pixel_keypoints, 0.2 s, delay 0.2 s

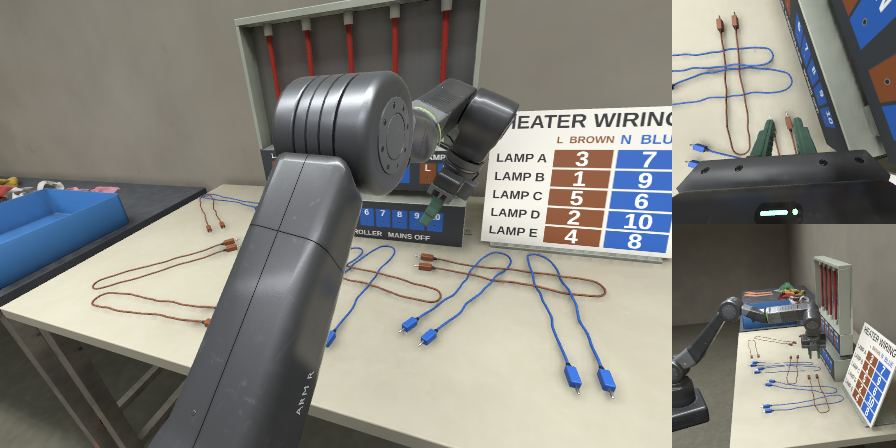R 199 -17 688, -28 73 62, 54 -42 73, 27. Base. Camera 430, -9 -89 -45

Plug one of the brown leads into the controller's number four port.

R635429524603504518608490519
